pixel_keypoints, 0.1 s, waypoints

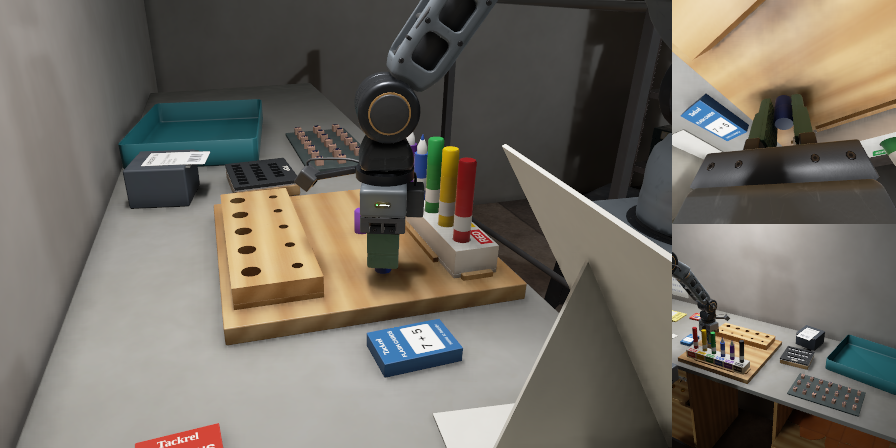R 61 37 702, 2 91 42, 12 -42 90, 21. Base. Camera 386, -2 -91 -42

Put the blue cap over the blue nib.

R551332474548478489549468463 B500500499
